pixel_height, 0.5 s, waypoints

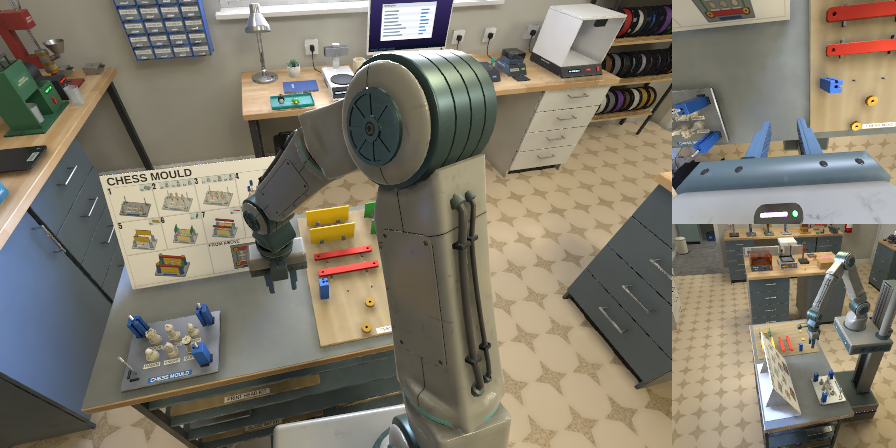R -117 606 416, -1 100 0, 98 1 21, 36. Base. Camera 747, 0 71 71, 100 0 0

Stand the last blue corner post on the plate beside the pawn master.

R321271117501501500500 B500500500
